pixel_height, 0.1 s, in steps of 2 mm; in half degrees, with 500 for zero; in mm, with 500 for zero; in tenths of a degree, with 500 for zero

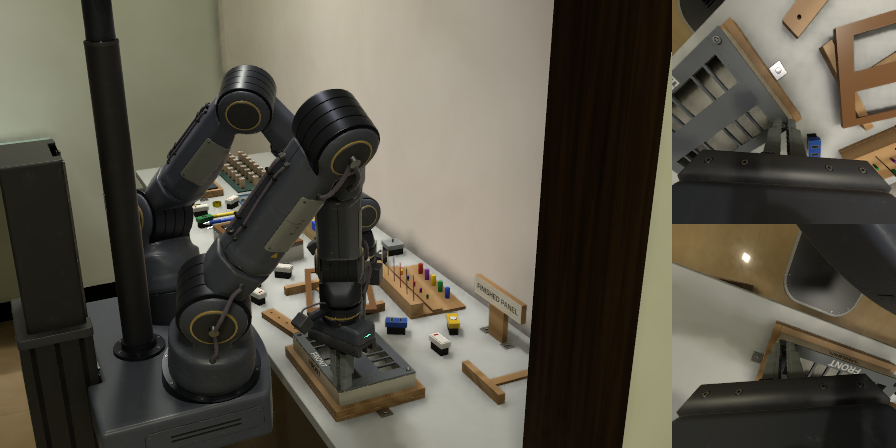R -7 751 1199, 0 100 0, -76 0 65, 7. L 28 752 1437, 0 100 0, 28 0 96, 7. Base. Camera 1576, -1 36 93, 100 2 0

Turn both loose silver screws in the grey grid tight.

R341380412500557499493 L358315412499556500493 B500500500
